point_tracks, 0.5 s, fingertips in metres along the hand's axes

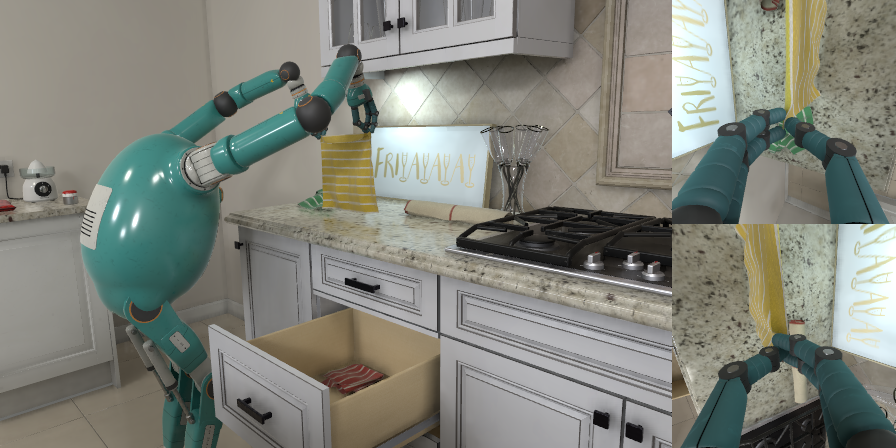R 101 -303 1730, 27 82 50, 70 -52 48, 0, tips 0 -2 144, 12 -5 144, -12 5 147. L -58 -321 1938, 43 86 29, -72 52 -47, 0, tips 0 9 146, 12 -6 147, -12 -5 147. Base. Camera 1242, -3 -98 -19
0: (357.4, 92.1, 1.669)
1: (364.6, 129.0, 1.725)
2: (368.8, 126.3, 1.734)
3 thumb: (0.000, -0.002, 0.144)
4 index: (0.012, -0.005, 0.144)
5 middle: (-0.012, 0.005, 0.147)
10: (303.5, 101.8, 1.903)
11: (316.6, 134.1, 1.933)
12: (320.7, 131.6, 1.942)
13 thumb: (0.000, 0.009, 0.146)
14 index: (0.012, -0.006, 0.147)
15 middle: (-0.012, -0.005, 0.147)
base: (0.000, 0.000, 0.000)

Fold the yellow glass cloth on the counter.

0: (351.6, 99.1, 1.652)
1: (358.3, 136.6, 1.706)
2: (362.7, 133.9, 1.715)
3 thumb: (0.000, 0.022, 0.128)
4 index: (0.012, -0.019, 0.135)
5 middle: (-0.012, -0.017, 0.135)
10: (297.8, 108.5, 1.887)
11: (310.2, 141.3, 1.915)
12: (314.5, 138.8, 1.925)
13 thumb: (0.000, -0.019, 0.128)
14 index: (0.012, 0.017, 0.134)
15 middle: (-0.012, 0.015, 0.136)
